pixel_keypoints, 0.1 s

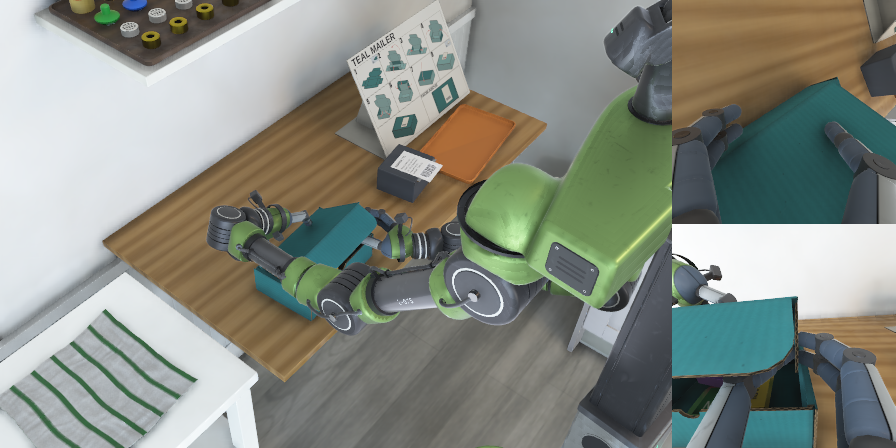R 46 -1 1727, -84 -38 39, 55 -60 59, 0, tips 0 6 142, 12 21 145, -12 20 146. L -114 21 1726, 22 21 95, 87 -48 -10, 92, tips 0 55 146, 12 -54 147, -12 -54 146. Base. Camera 2221, 0 -70 -71

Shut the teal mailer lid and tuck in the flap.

R563528500516502500521495500t500498500i500502500m500502500 L436497500470498501431529499t500500500i500500500m500500500 B500500500
